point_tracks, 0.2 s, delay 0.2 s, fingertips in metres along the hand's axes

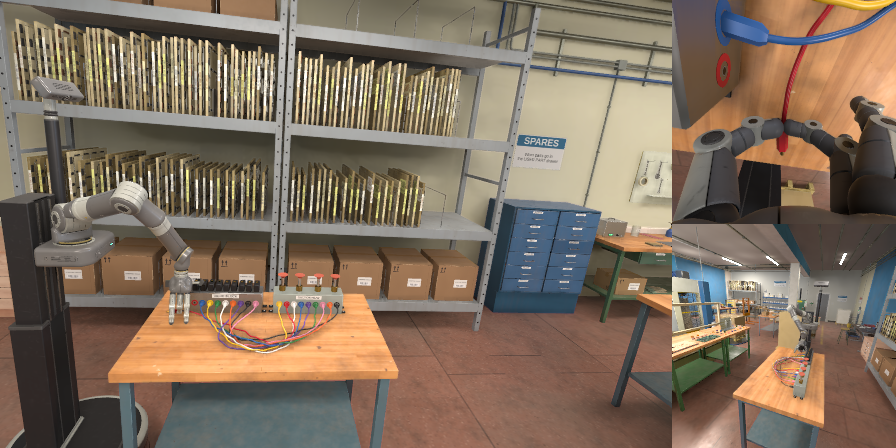R -733 407 1741, -12 97 19, 35 22 -91, 0, tips 0 -13 159, 30 95 176, 0 9 162, -30 94 177. Base. Camera 925, 8 -97 -24
0: (179.7, 285.6, 1.718)
1: (178.8, 308.9, 1.750)
2: (178.6, 310.7, 1.732)
3 thumb: (0.000, -0.013, 0.159)
4 index: (0.030, 0.095, 0.176)
5 middle: (0.000, 0.009, 0.162)
6 ring: (-0.030, 0.094, 0.177)
base: (0.000, 0.000, 0.000)

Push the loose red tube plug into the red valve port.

0: (178.8, 281.1, 1.674)
1: (178.4, 304.5, 1.711)
2: (177.3, 306.5, 1.692)
3 thumb: (0.000, 0.003, 0.148)
4 index: (0.030, 0.094, 0.176)
5 middle: (0.000, -0.017, 0.143)
6 ring: (-0.030, 0.095, 0.177)
